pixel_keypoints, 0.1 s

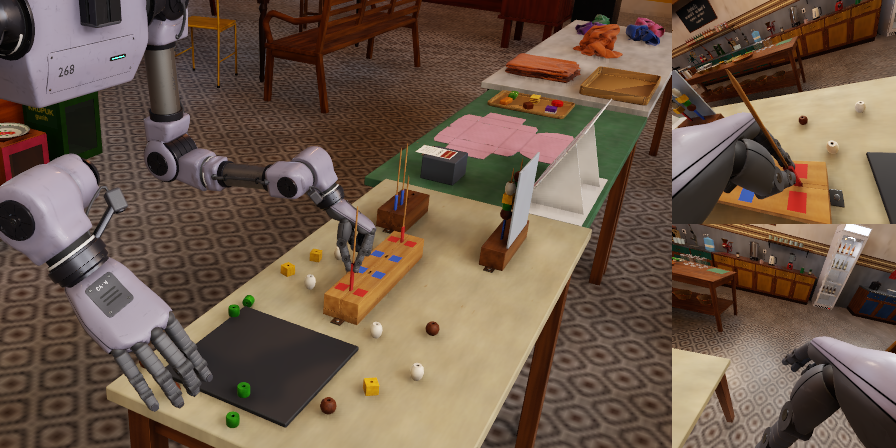R -198 151 876, 15 71 69, 75 37 -55, 96, tips 15 -12 123, 26 105 124, 5 106 125, -16 106 122, -40 102 103. L 37 86 1575, -8 98 18, -100 -7 -7, 0, tips 15 -38 124, 21 -51 126, 5 -44 65, -12 -42 57, -28 -39 52. Base. Camera 857, 6 -90 -43

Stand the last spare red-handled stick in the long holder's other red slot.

R294592500 L521487505510571505523572505t502492498i499507497m500500500r500500500l500500500
